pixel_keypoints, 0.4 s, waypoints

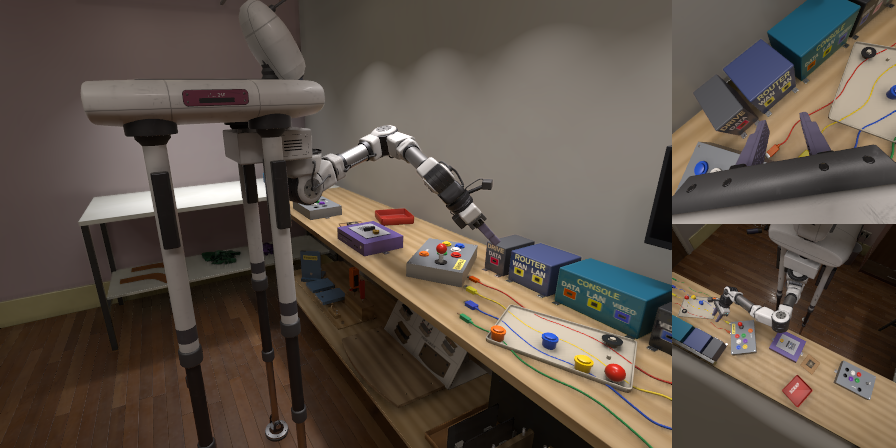R 429 36 1027, 70 70 16, -10 31 -94, 44. Base. Camera 525, -3 -95 -31

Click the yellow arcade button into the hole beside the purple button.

R660495368690543355695559349 B500500500
